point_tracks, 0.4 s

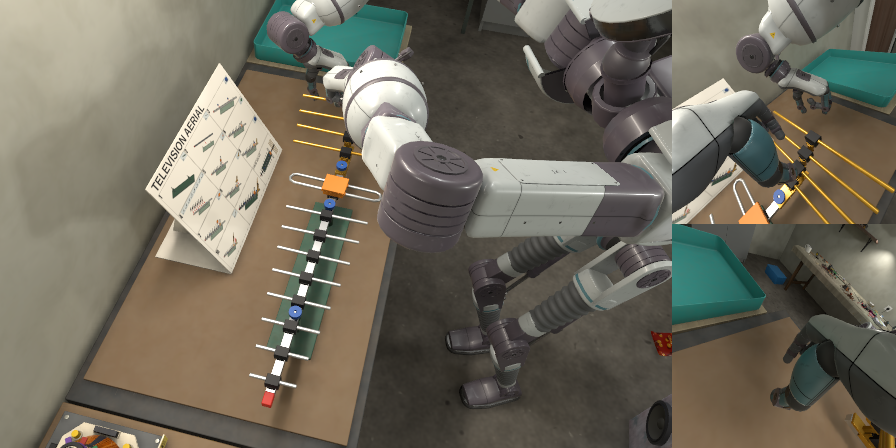R -23 -373 1529, -4 60 80, 96 -20 21, 32, tips 21 22 153, 22 94 155, 9 55 92. L 31 -280 1307, 11 42 90, 77 54 -35, 30, tips 22 -22 153, 22 -93 154, 9 -53 89. Base. Camera 1119, 5 -59 -80
0: (328.5, 55.3, 1.434)
1: (318.1, 92.7, 1.524)
2: (335.9, 89.9, 1.535)
3: (0.021, 0.022, 0.153)
4: (0.022, 0.094, 0.155)
5: (0.009, 0.055, 0.092)
10: (342.9, 73.8, 1.199)
11: (356.1, 111.9, 1.299)
12: (339.9, 102.2, 1.316)
13: (0.022, -0.022, 0.153)
14: (0.022, -0.093, 0.154)
15: (0.009, -0.053, 0.089)
base: (0.000, 0.000, 0.000)

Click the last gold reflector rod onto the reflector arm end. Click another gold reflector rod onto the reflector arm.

0: (328.5, 55.2, 1.433)
1: (318.0, 92.7, 1.524)
2: (335.9, 89.8, 1.535)
3: (0.021, 0.021, 0.153)
5: (0.009, 0.055, 0.093)
10: (339.9, 99.3, 1.157)
11: (350.3, 141.0, 1.251)
12: (333.1, 130.4, 1.269)
14: (0.021, -0.094, 0.154)
15: (0.008, -0.055, 0.092)
